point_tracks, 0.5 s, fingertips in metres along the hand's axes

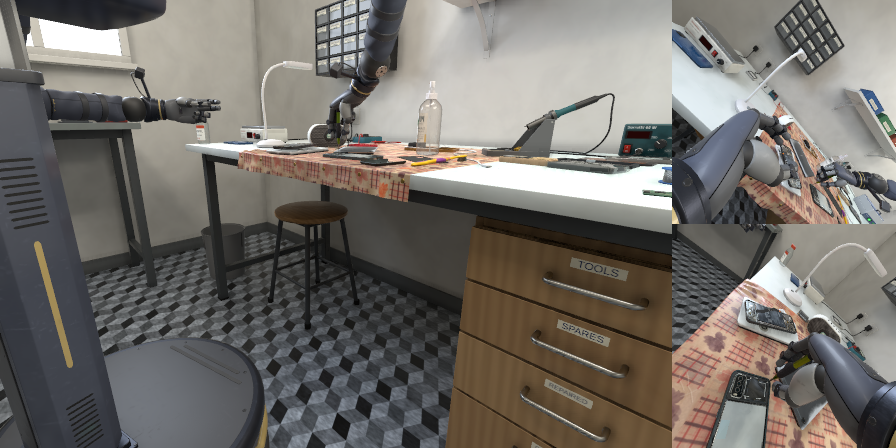R 9 -254 973, -7 91 41, -56 -38 73, 22, tips 15 29 124, 24 66 125, 6 66 125, -10 41 63, -22 39 58. L -383 -367 1048, 97 7 -23, -24 28 -93, 35, tips 15 -22 124, 24 -72 125, 6 -72 125, -10 -40 66, -22 -39 59. Base. Camera 856, 0 -96 -29
0: (341.7, 89.6, 0.924)
1: (342.6, 135.9, 0.958)
2: (334.1, 133.1, 0.989)
3 thumb: (0.015, 0.029, 0.124)
4 index: (0.024, 0.066, 0.125)
5 middle: (0.006, 0.066, 0.125)
6 ring: (-0.010, 0.041, 0.063)
7 little: (-0.022, 0.039, 0.058)
10: (177.2, 104.3, 1.076)
11: (205.4, 103.5, 1.022)
12: (215.8, 104.2, 1.073)
13 thumb: (0.015, -0.022, 0.124)
14 index: (0.024, -0.072, 0.125)
15 middle: (0.006, -0.072, 0.125)
16 ring: (-0.010, -0.040, 0.066)
17 little: (-0.022, -0.039, 0.059)
base: (0.000, 0.000, 0.000)

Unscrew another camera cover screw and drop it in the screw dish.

0: (335.5, 92.6, 0.922)
1: (335.7, 138.9, 0.954)
2: (338.9, 135.9, 0.992)
3 thumb: (0.015, 0.028, 0.124)
5 middle: (0.006, 0.067, 0.125)
6 ring: (-0.010, 0.040, 0.066)
7 little: (-0.022, 0.039, 0.060)
10: (177.6, 104.5, 1.077)
11: (205.9, 103.7, 1.023)
12: (216.2, 104.4, 1.074)
13 thumb: (0.016, -0.022, 0.124)
14 index: (0.024, -0.071, 0.125)
17 little: (-0.021, -0.039, 0.059)
